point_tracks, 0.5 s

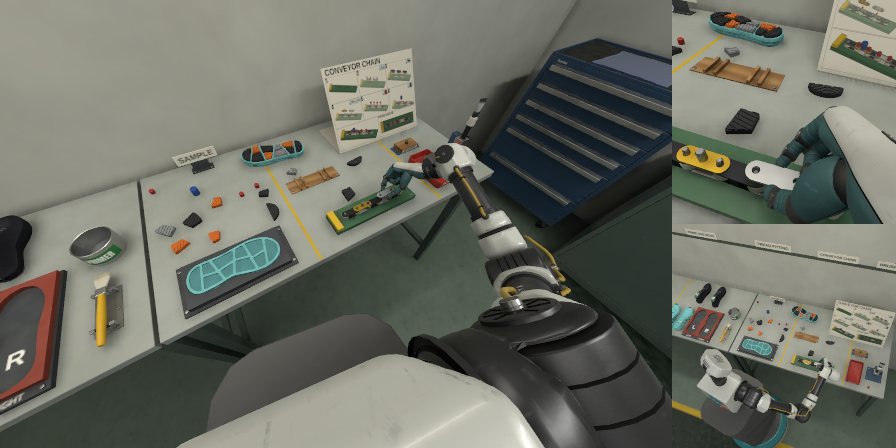R 169 -110 742, -48 68 55, -50 -73 47, 9, tips 16 29 124, 16 63 126, 7 44 66, -10 42 59, -21 41 53. Base. Camera 601, 1 -57 -82
0: (410.1, 159.6, 0.676)
1: (388.6, 192.8, 0.735)
2: (383.4, 187.1, 0.749)
3: (0.016, 0.029, 0.124)
4: (0.016, 0.063, 0.126)
5: (0.007, 0.044, 0.066)
6: (-0.010, 0.042, 0.059)
7: (-0.021, 0.041, 0.053)
base: (0.000, 0.000, 0.000)

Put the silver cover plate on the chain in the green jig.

0: (407.9, 163.5, 0.690)
1: (386.5, 195.2, 0.751)
2: (382.9, 191.2, 0.760)
3: (0.016, 0.035, 0.123)
4: (0.016, 0.057, 0.124)
